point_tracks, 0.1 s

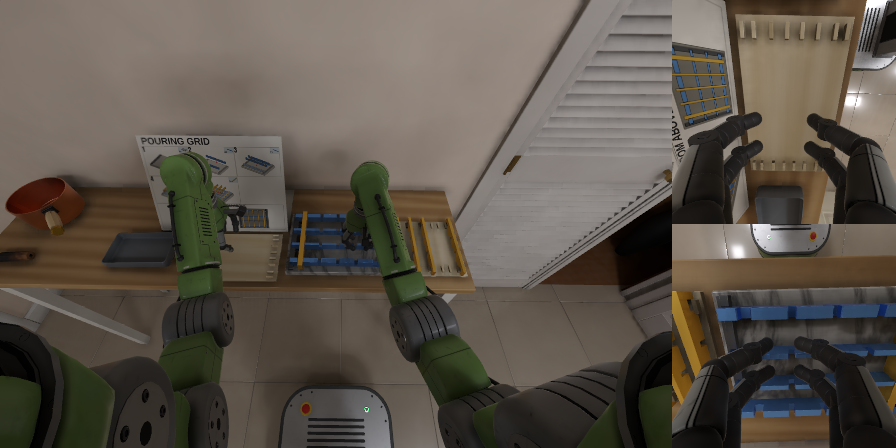R 70 54 777, -2 59 81, -100 -2 -1, 22, tips 18 -19 146, 18 19 146, -18 19 146, -18 -19 147. L -315 41 758, 0 59 81, -1 81 -59, 50, tips 19 33 147, 18 -33 147, -18 -33 147, -18 33 147. Base. Camera 722, 0 -60 -80
0: (363.1, 216.4, 0.681)
1: (365.8, 241.4, 0.778)
2: (351.6, 241.1, 0.777)
3: (0.018, -0.019, 0.146)
4: (0.018, 0.019, 0.146)
5: (-0.018, 0.019, 0.146)
6: (-0.018, -0.019, 0.147)
10: (209.6, 211.1, 0.662)
11: (222.2, 247.8, 0.738)
12: (228.4, 227.5, 0.779)
13: (0.019, 0.033, 0.147)
14: (0.018, -0.033, 0.147)
15: (-0.018, -0.033, 0.147)
16: (-0.018, 0.033, 0.147)
base: (0.000, 0.000, 0.000)

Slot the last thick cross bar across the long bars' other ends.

0: (383.1, 216.6, 0.680)
1: (384.1, 241.8, 0.776)
2: (369.9, 241.7, 0.776)
3: (0.018, -0.018, 0.146)
10: (209.8, 211.1, 0.662)
11: (222.3, 247.8, 0.738)
12: (228.5, 227.5, 0.779)
15: (-0.018, -0.033, 0.146)
